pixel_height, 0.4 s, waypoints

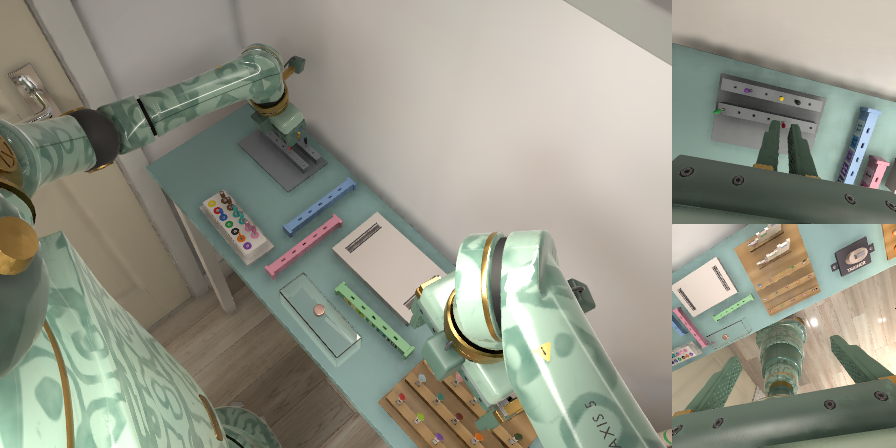R 127 565 155, 0 100 0, 48 0 -88, 110. L -90 859 698, 16 98 14, 68 -1 -73, 12. Base. Camera 932, 1 87 50, 100 -1 0

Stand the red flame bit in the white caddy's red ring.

R452366368 L288145044500500500500 B500500500
